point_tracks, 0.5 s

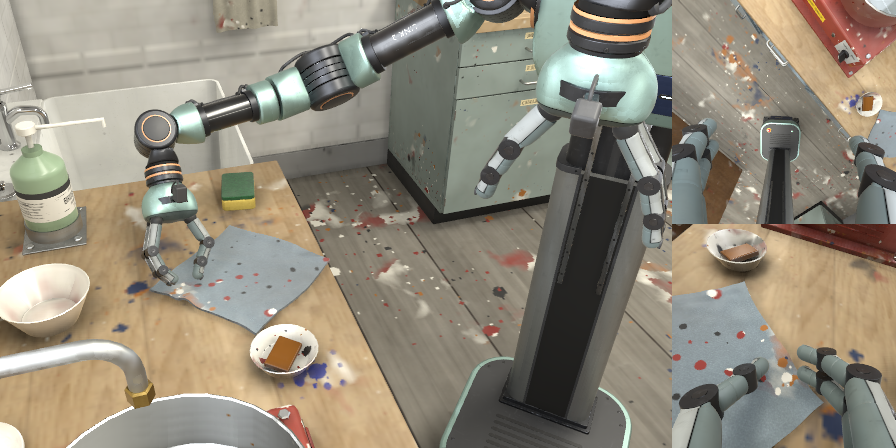R -248 79 1059, 22 97 -11, -84 13 -53, 27, tips 0 -24 146, 12 21 147, -12 21 147. L 209 -18 588, 1 82 58, -89 -26 38, 126, tips 0 75 145, 12 -74 147, -12 -74 147. Camera 716, 0 -82 -57
0: (167.8, 200.3, 1.072)
1: (195.9, 269.1, 1.071)
2: (167.9, 274.1, 1.046)
3: (0.000, -0.024, 0.146)
4: (0.012, 0.021, 0.147)
5: (-0.012, 0.021, 0.147)
10: (596.8, 76.9, 0.519)
11: (487.6, 183.4, 0.616)
12: (653.5, 223.9, 0.560)
13: (0.000, 0.075, 0.145)
14: (0.012, -0.074, 0.147)
15: (-0.012, -0.074, 0.147)

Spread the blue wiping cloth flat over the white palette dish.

0: (219.7, 212.4, 1.051)
1: (254.3, 280.8, 1.041)
2: (217.4, 287.6, 1.011)
3: (0.000, -0.030, 0.145)
4: (0.012, 0.029, 0.146)
5: (-0.012, 0.029, 0.146)
10: (600.2, 76.1, 0.519)
11: (490.2, 182.8, 0.615)
12: (656.4, 223.4, 0.560)
